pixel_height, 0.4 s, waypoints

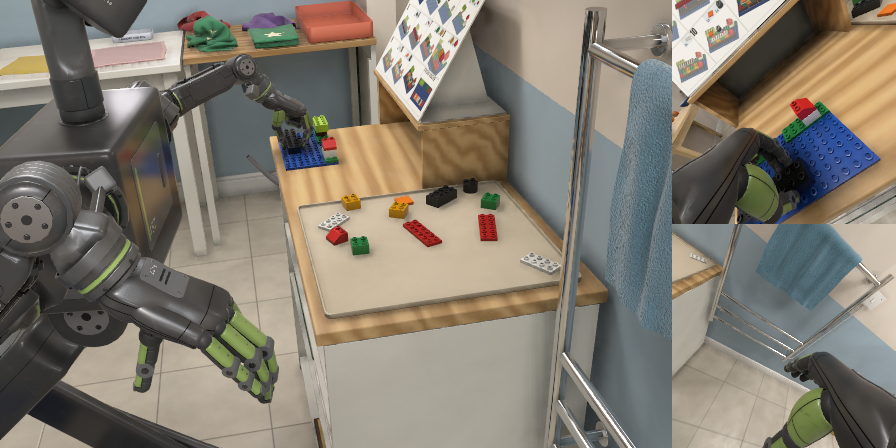R -154 437 533, 0 100 0, 100 0 0, 96, tips 15 -12 123, 21 106 124, 4 106 125, -13 107 122, -28 104 102. L -147 652 1682, 2 100 2, -99 2 -15, 25, tips 14 -25 124, 24 -64 124, 6 -64 124, -10 -43 56, -22 -42 51. Base. Camera 679, -3 47 88, 100 6 0

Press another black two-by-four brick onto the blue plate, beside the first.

R205373243500500500500 L292141026499500502485t505457481i497520493m500519492r500500500l500500500 B500500500
